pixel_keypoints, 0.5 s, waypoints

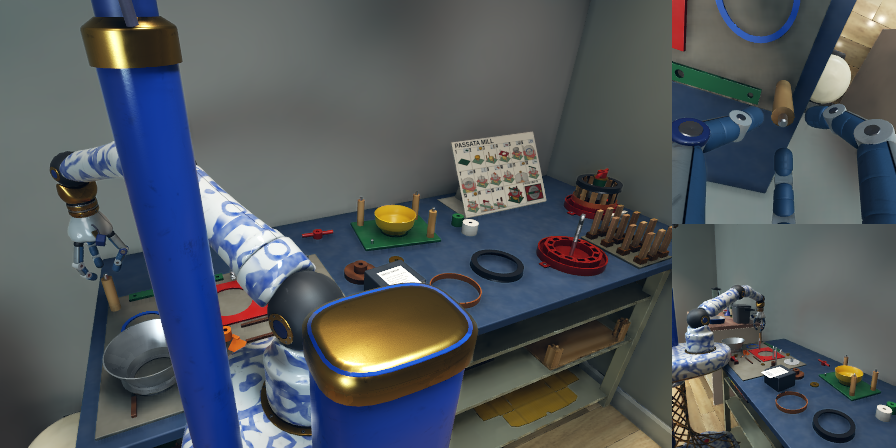R -561 105 986, 0 88 47, -98 10 -19, 42, tips 0 -29 146, 25 15 147, -25 14 146. Base. Camera 686, 0 -88 -47

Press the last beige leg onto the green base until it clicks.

R259520520287580520258585519t500500500i500500500m499501500 B500500500
